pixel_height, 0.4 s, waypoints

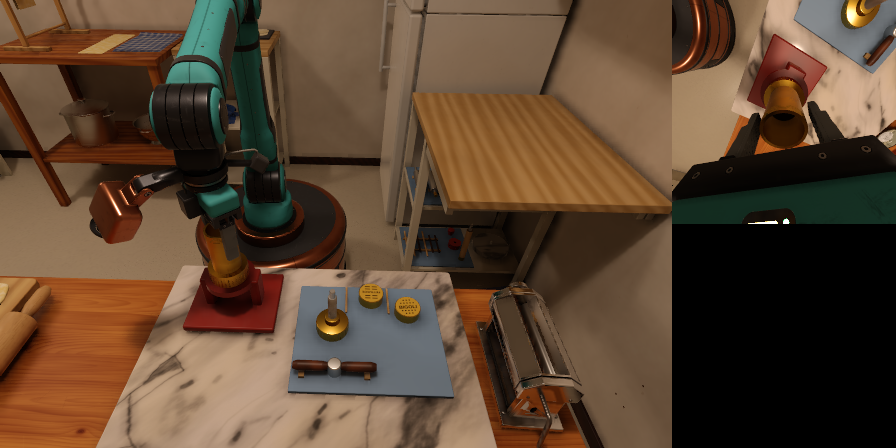R -193 433 478, 0 100 1, 63 1 -77, 64. Camera 628, 0 64 77, 100 -1 0

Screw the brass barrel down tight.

R221239195500523500456
